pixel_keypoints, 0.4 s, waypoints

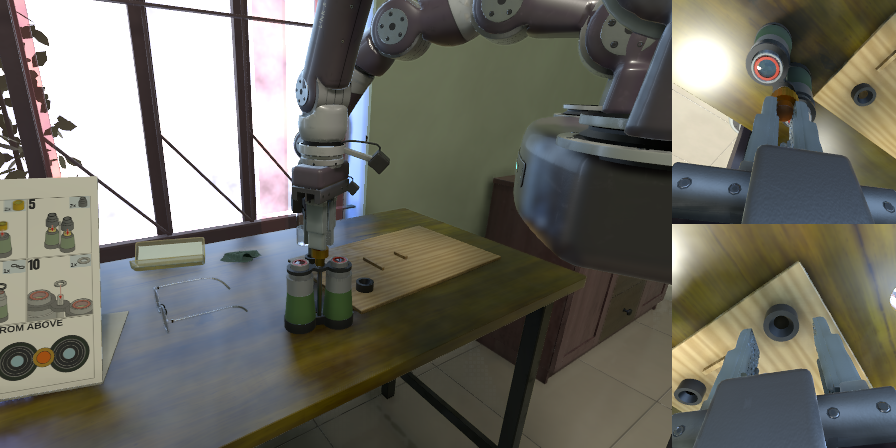R -54 44 871, -3 95 32, -22 -32 92, 52. L -24 24 615, -3 94 33, 46 -28 84, 15. Base. Camera 382, 3 -94 -33

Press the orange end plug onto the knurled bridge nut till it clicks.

R476451500478536500473519500 L485423506487530496481536516 B500500500
